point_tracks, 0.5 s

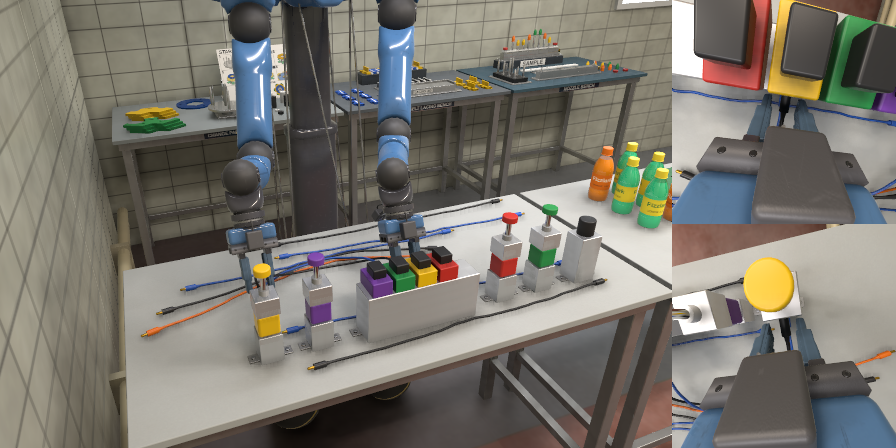R -156 125 1097, 16 98 7, -94 18 -30, 34. L 165 107 1222, 17 98 7, -94 18 -30, 34. Base. Camera 1629, -2 -88 -47
0: (248.9, 226.6, 1.089)
1: (271.9, 281.2, 1.105)
2: (246.1, 286.8, 1.089)
10: (398.9, 217.9, 1.214)
11: (396.5, 271.9, 1.214)
12: (417.7, 267.1, 1.230)
base: (0.000, 0.000, 0.000)

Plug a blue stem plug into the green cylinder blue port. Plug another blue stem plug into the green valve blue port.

0: (246.3, 216.4, 1.090)
1: (268.0, 271.5, 1.105)
2: (244.8, 276.1, 1.093)
10: (396.0, 208.5, 1.216)
11: (394.3, 262.2, 1.218)
12: (414.0, 257.6, 1.235)
